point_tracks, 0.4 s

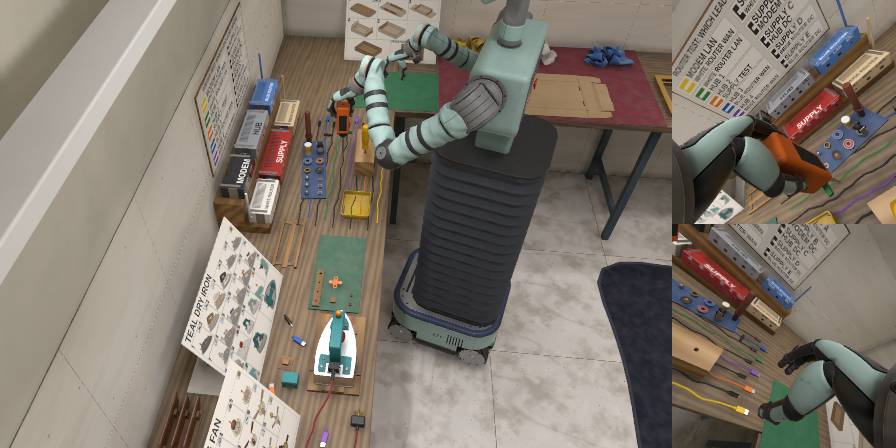R 214 -544 2139, 1 67 74, -92 -28 27, 52, tips 12 7 105, 20 71 106, 5 71 105. L 19 -370 1959, 2 68 74, 100 -2 -1, 36, tips 12 -11 104, 20 -59 105, 6 -60 105. Base. Camera 1487, -1 -67 -74
0: (395.4, 45.3, 2.051)
1: (402.6, 76.8, 2.130)
2: (384.1, 72.6, 2.149)
3: (0.012, 0.007, 0.105)
4: (0.020, 0.071, 0.106)
5: (0.005, 0.071, 0.105)
10: (340.1, 82.3, 1.870)
11: (349.1, 112.6, 1.958)
12: (332.4, 113.0, 1.959)
13: (0.012, -0.011, 0.104)
14: (0.020, -0.059, 0.105)
15: (0.006, -0.060, 0.105)
base: (0.000, 0.000, 0.000)

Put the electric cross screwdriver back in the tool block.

0: (395.4, 45.4, 2.049)
1: (402.6, 76.9, 2.128)
2: (384.1, 72.7, 2.148)
3: (0.012, 0.007, 0.104)
4: (0.020, 0.072, 0.105)
5: (0.005, 0.072, 0.105)
10: (340.0, 82.3, 1.869)
11: (346.8, 112.7, 1.957)
12: (334.6, 113.0, 1.957)
13: (0.015, -0.039, 0.098)
14: (0.019, -0.046, 0.102)
15: (0.005, -0.047, 0.100)
base: (0.008, -0.083, -0.038)
